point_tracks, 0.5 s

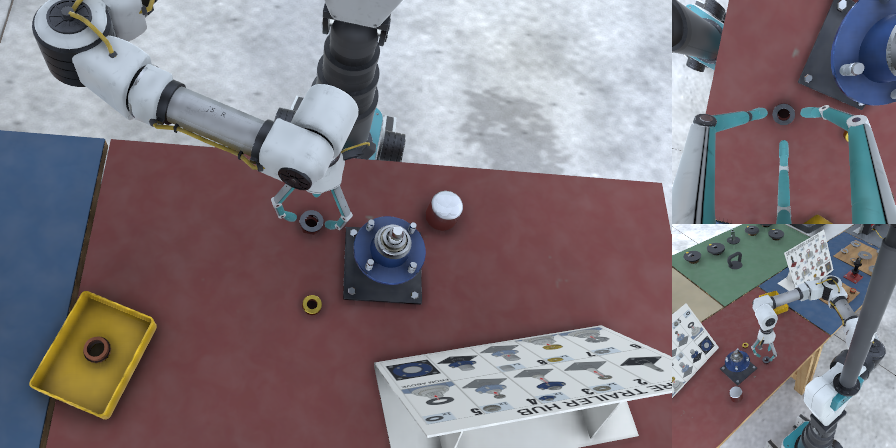R -41 -24 1166, -9 41 91, -17 89 -42, 59, tips 0 -36 199, 31 18 199, -31 18 199. Base. Camera 1116, 9 -41 -91
0: (316.0, 177.7, 1.057)
1: (316.0, 190.0, 1.182)
2: (307.7, 229.8, 1.149)
3: (0.000, -0.036, 0.199)
4: (0.031, 0.018, 0.199)
5: (-0.031, 0.018, 0.199)
base: (0.000, 0.000, 0.000)

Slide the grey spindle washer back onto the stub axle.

0: (315.9, 179.8, 1.063)
1: (315.9, 191.8, 1.189)
2: (307.6, 231.4, 1.156)
4: (0.031, 0.018, 0.200)
5: (-0.032, 0.018, 0.199)
